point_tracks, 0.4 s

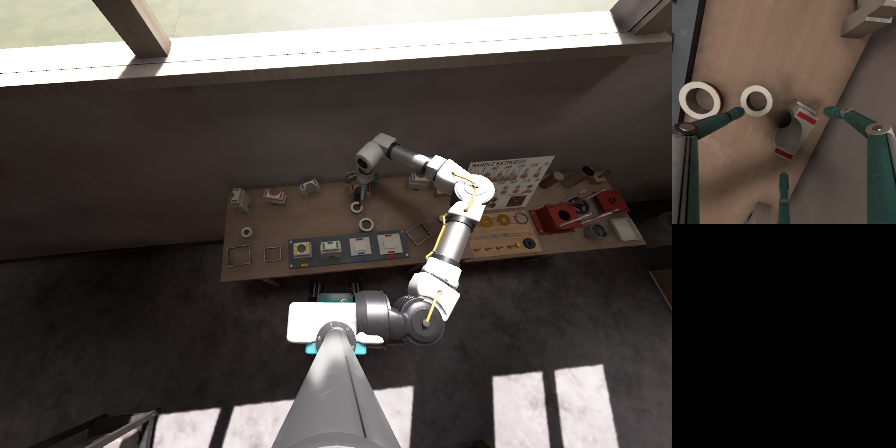R 121 -167 1094, 1 26 96, 6 -96 26, 135, tips 0 -74 200, 64 37 200, -64 37 200. Base. Camera 1059, 0 -36 -93
0: (362.5, 177.6, 0.979)
1: (359.3, 203.8, 1.074)
2: (360.4, 174.5, 1.115)
3: (0.000, -0.074, 0.200)
4: (0.064, 0.037, 0.200)
5: (-0.064, 0.037, 0.200)
base: (0.000, 0.000, 0.000)

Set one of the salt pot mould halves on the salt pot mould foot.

0: (361.7, 182.1, 1.011)
1: (358.8, 207.1, 1.107)
2: (359.8, 178.5, 1.147)
4: (0.064, 0.037, 0.199)
5: (-0.065, 0.037, 0.200)
